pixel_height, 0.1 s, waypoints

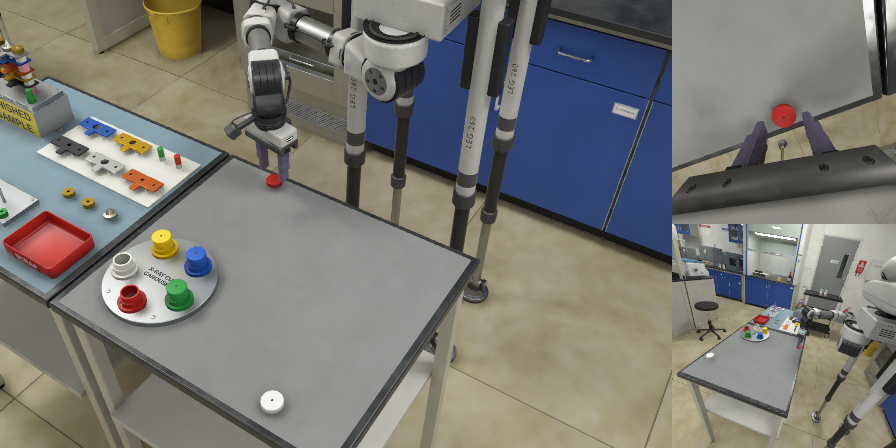R -134 930 1156, 0 100 -1, -73 0 68, 50. Base. Camera 972, 0 69 73, 100 0 0

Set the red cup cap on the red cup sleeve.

R273174025500500500500 B500499500
